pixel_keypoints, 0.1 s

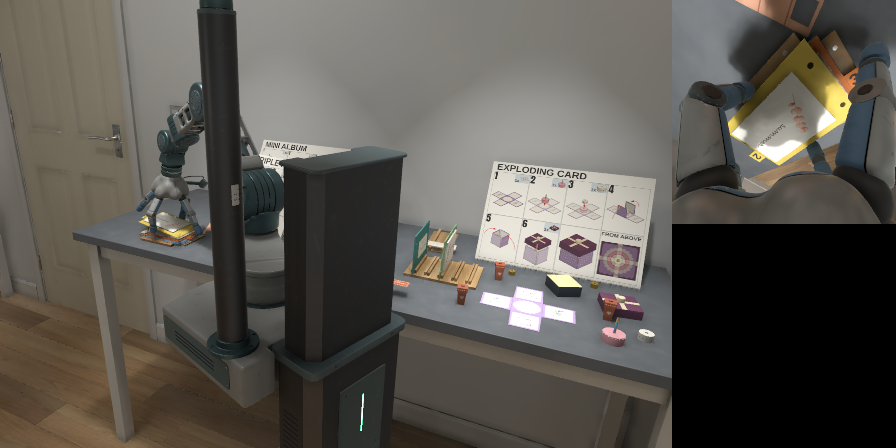R -525 -6 1503, -19 90 39, -38 30 -87, 107, tips 0 -62 158, 115 0 145, 0 63 158, -116 0 145. Base. Camera 557, 3 -94 -33

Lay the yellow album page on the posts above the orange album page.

R335438498345483493320499502t500503500i498500502m500496500r504500503 B500500500
